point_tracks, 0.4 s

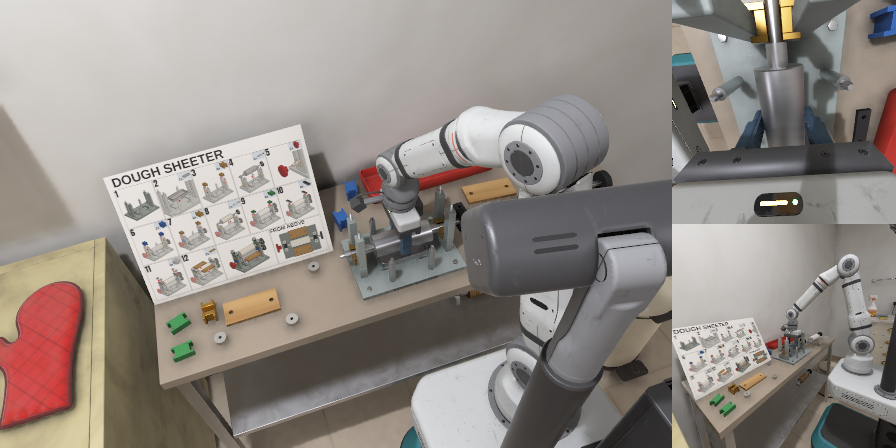R 141 34 1117, 10 65 75, -29 -71 65, 49. Base. Camera 1697, -10 -65 -75
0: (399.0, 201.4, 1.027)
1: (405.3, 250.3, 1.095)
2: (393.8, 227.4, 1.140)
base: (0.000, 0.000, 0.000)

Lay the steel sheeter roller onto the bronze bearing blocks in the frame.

0: (398.9, 201.4, 1.027)
1: (406.4, 252.6, 1.091)
2: (392.7, 225.3, 1.144)
